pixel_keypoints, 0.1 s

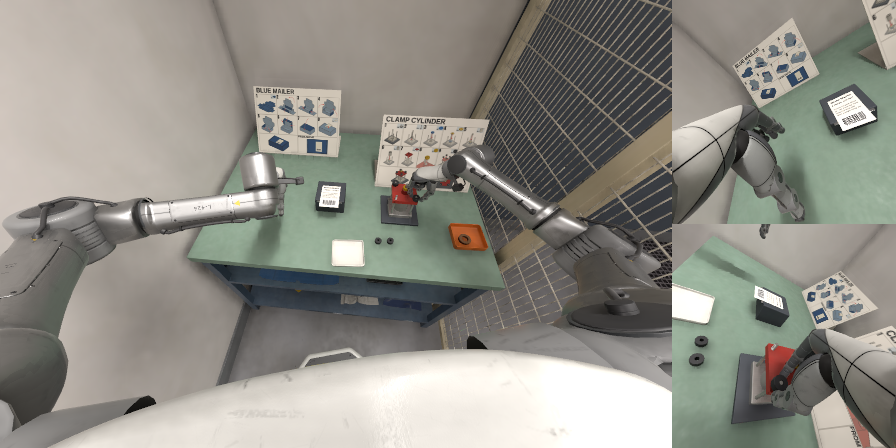R 300 -102 831, 1 58 81, -83 -45 34, 11, tips 15 31 134, 16 70 136, 7 47 80, -11 43 71. L -173 -86 732, 0 58 81, 16 80 -57, 104, tips 9 10 133, 25 -112 135, 6 -113 135, -11 -113 131. Base. Camera 755, 0 -58 -82

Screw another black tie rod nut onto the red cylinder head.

R589419499581459500577455497t502516495i503483495m500500496r500500497 L438416499447481499446439500
